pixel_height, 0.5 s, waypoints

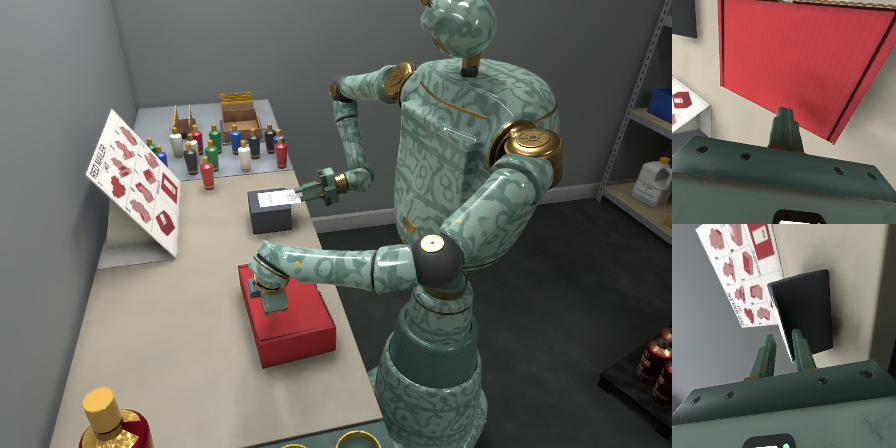R -111 788 1347, -96 17 -24, 17 99 2, 24. L -145 740 806, -16 86 48, 28 50 -82, 0. Base. Camera 875, 0 56 83, 100 -1 0

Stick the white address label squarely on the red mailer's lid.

R299193091500500500476 L267298136500500500501 B500500500
